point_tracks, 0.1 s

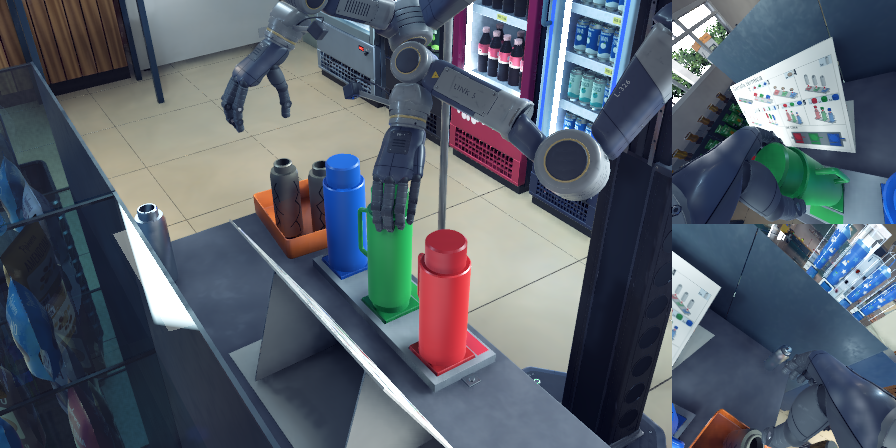R -137 -197 1286, 6 83 55, -88 30 -37, 79, tips 15 0 124, 21 94 125, 4 93 125, -12 94 122, -28 94 107. L 90 -23 1153, 6 83 56, 33 -54 77, 69, tips 17 -5 125, 21 -89 125, 3 -88 125, -13 -83 122, -27 -81 111. Base. Camera 844, -6 -83 -55
0: (253.4, 54.0, 1.220)
1: (285.3, 110.1, 1.304)
2: (236.4, 123.3, 1.268)
3: (0.015, 0.000, 0.124)
4: (0.021, 0.094, 0.125)
5: (0.004, 0.093, 0.125)
6: (-0.012, 0.094, 0.122)
7: (-0.028, 0.094, 0.107)
10: (388.1, 144.6, 1.087)
11: (396.1, 195.4, 1.188)
12: (382.0, 223.6, 1.119)
13: (0.017, -0.005, 0.125)
14: (0.021, -0.089, 0.125)
15: (0.003, -0.088, 0.125)
16: (-0.013, -0.083, 0.122)
17: (-0.027, -0.081, 0.111)
base: (0.000, 0.000, 0.000)

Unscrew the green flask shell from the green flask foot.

0: (253.4, 54.0, 1.220)
1: (285.4, 110.1, 1.304)
2: (236.4, 123.4, 1.268)
4: (0.022, 0.094, 0.125)
7: (-0.028, 0.095, 0.108)
10: (388.4, 144.6, 1.087)
11: (395.4, 197.7, 1.182)
12: (383.6, 221.1, 1.125)
13: (0.017, -0.029, 0.123)
14: (0.021, -0.074, 0.125)
15: (0.004, -0.080, 0.125)
17: (-0.028, -0.085, 0.109)
